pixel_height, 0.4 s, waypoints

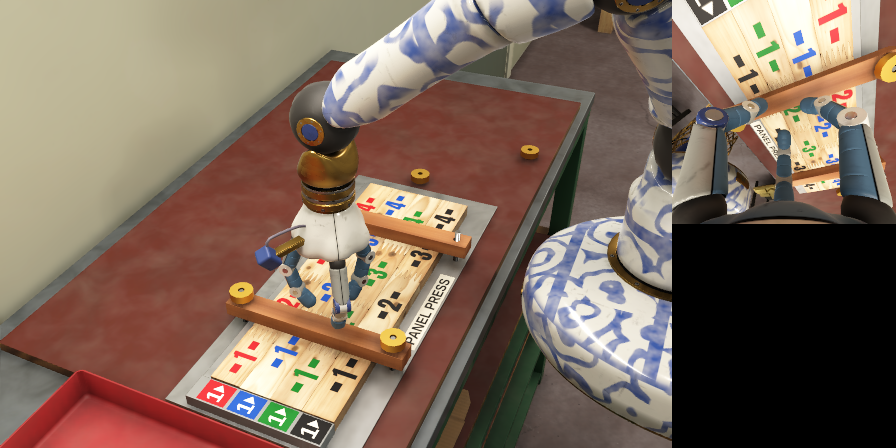R -24 621 711, 0 100 0, -21 0 98, 43, tips 0 -30 147, 26 14 146, -26 15 147. Base. Camera 722, -2 58 81, 100 3 0

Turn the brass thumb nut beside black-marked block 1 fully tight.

R373312101500409500501t500500500i500500500m500500500 B500500500
